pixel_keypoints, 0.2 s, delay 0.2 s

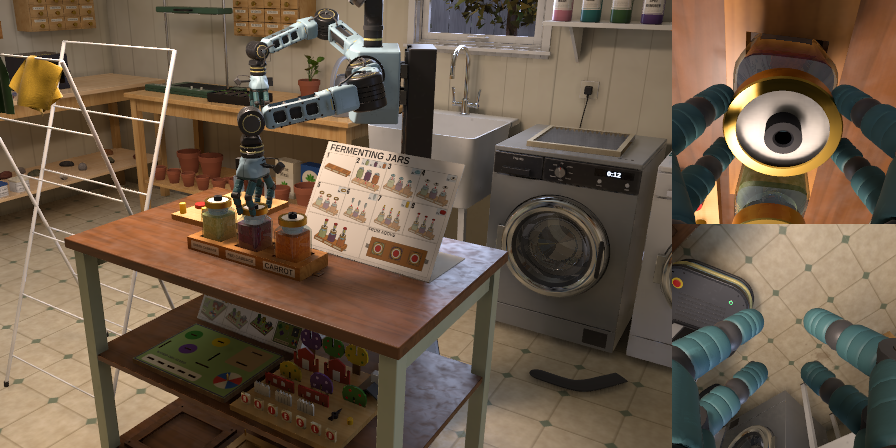R -287 -424 2498, 0 94 34, -32 -32 89, 22, tips 19 -19 131, 19 19 131, -19 19 131, -19 -19 131. L -209 -45 1709, 0 94 34, -47 30 -83, 54, tips 19 34 131, 19 -36 131, -19 -38 131, -19 37 131. Base. Camera 678, 1 -94 -34

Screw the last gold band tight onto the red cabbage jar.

R422282500424332498422329502t500499500i500500500m500500500r500500500 L415406500406474516429474484t500492499i500513498m500515498r500487498
